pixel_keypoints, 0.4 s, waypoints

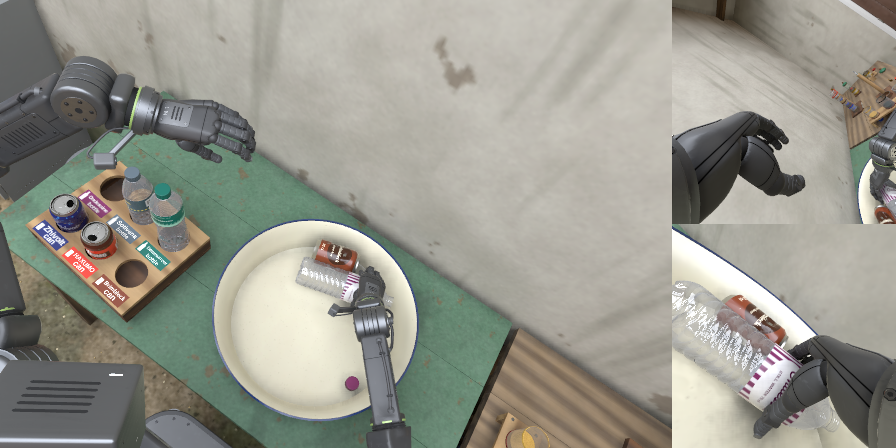R 55 164 1176, -21 27 94, 31 -89 33, 81, tips 13 -10 103, 18 86 105, 4 89 106, -11 89 102, -24 87 86. L -156 -102 702, 46 33 82, -88 3 47, 45, tips 13 -11 104, 18 -68 105, 3 -68 105, -11 -69 102, -23 -70 92. Base. Camera 1119, 18 -48 -86

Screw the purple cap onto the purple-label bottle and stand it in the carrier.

R533586508514626508526570507t500500501i500502500m500500500r500500500l500500500 L335333500379400498411393501t501500500i500500500m500500500r500500500l500500500 B500500500
